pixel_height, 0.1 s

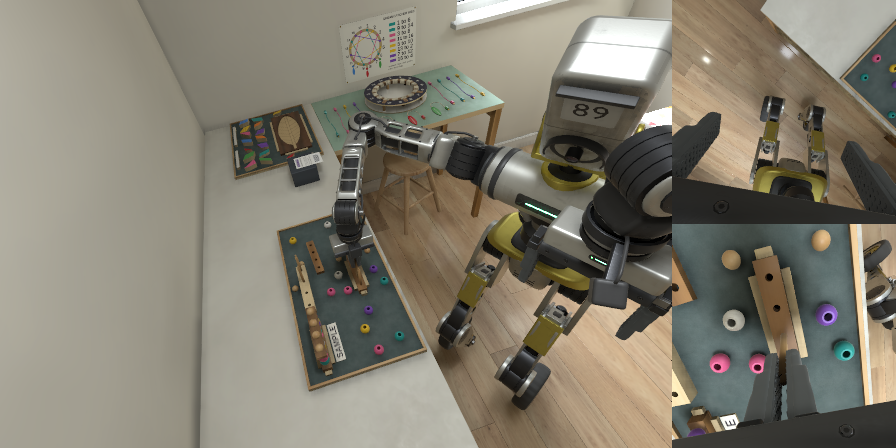R -61 791 591, 0 100 0, 97 0 26, 7. L 248 425 228, 0 100 0, -67 0 74, 110. Base. Camera 891, -11 72 69, 99 15 0

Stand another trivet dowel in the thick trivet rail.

R355262095500500500493 L572297467 B500500500
